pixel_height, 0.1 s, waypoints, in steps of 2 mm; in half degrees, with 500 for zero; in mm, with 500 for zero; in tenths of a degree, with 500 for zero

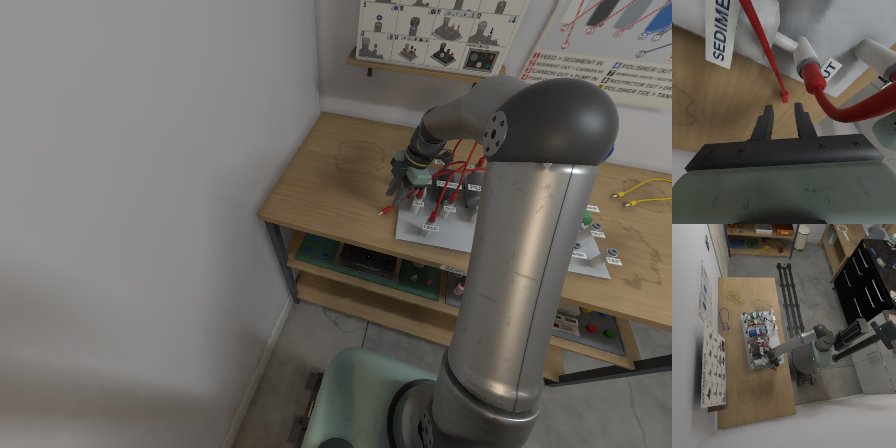R 163 555 506, -28 95 -9, 31 0 -95, 30. Base. Camera 1422, 0 80 59, 100 0 0

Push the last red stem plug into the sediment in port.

R387206414 B500500500
